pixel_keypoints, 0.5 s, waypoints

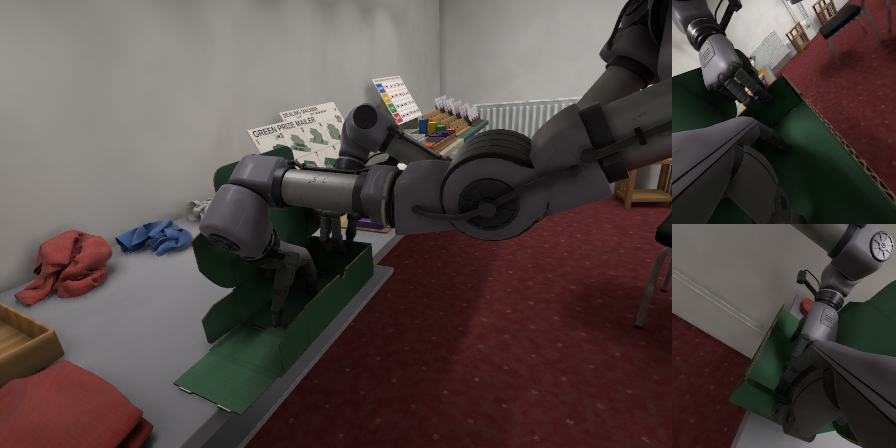R 17 41 753, 12 92 38, -61 37 -70, 9, tips 16 35 122, 21 58 123, 5 62 122, -12 42 57, -27 39 52. L -73 134 667, 2 91 42, -43 39 -82, 96, tips 16 10 123, 25 -99 126, 5 -107 125, -11 -40 66, -27 -38 59. Base. Camera 1150, -11 -93 -36

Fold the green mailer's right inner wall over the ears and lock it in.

R503454509516533512505545508t500499501i500503501m500501501r500501499l500501499 L457532504446648509476600494t500496501i499507501m500500500r500500500l500500501 B500500500
